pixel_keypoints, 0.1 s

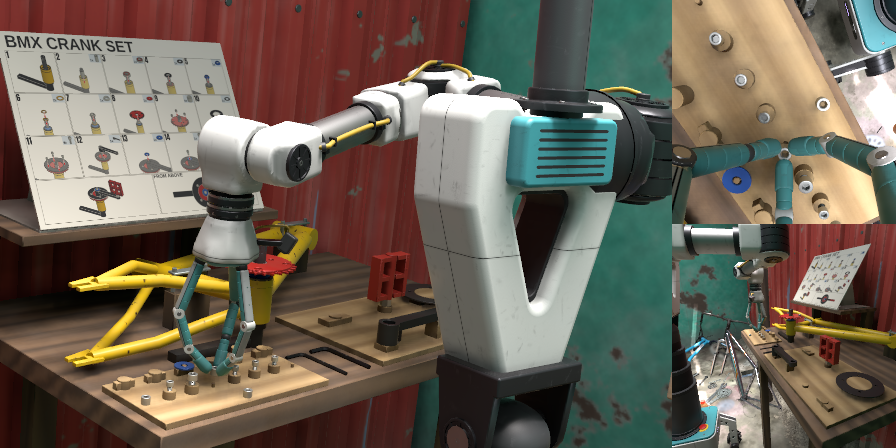R -159 186 1350, -11 97 22, -25 18 -95, 8, tips 0 -10 199, 9 5 199, -10 6 199. Base. Camera 531, 11 -97 -22

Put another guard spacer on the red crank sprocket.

R391533505386660501380666507t500503499i495497498m506497498
